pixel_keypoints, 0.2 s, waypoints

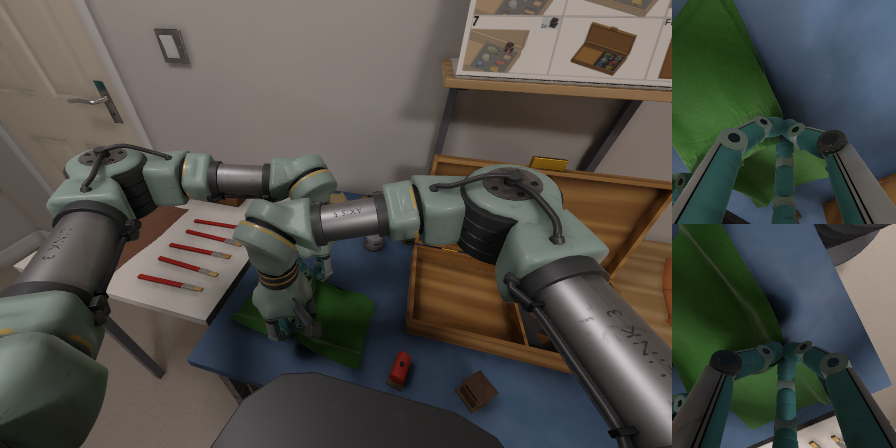R -88 194 505, -1 77 63, -99 9 -12, 0, tips 0 -9 146, 6 3 147, -4 6 145. L -44 108 605, 1 75 66, 38 -61 69, 0, tips 0 4 147, 7 -3 147, -10 -5 147. Base. Head 15 40. Camera 526, 0 -76 -65

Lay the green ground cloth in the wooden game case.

R444586483459646486443649484t500516491i479488485m515488488 L476505486482556496476574478t500482489i477512484m523513484 B500500500
